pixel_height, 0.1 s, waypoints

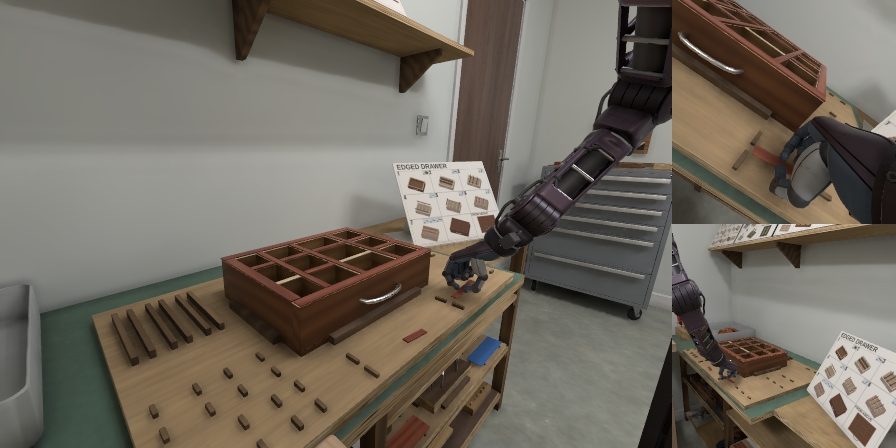R 258 290 579, -13 99 -12, -68 0 73, 2, tips 14 27 91, 16 47 92, 5 36 57, -8 34 52, -18 33 46. Base. Camera 322, 0 25 97, 100 0 0

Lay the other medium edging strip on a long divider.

R460284046500500500498t500503498i500497499m500500500r500500500l500501498 B500500500
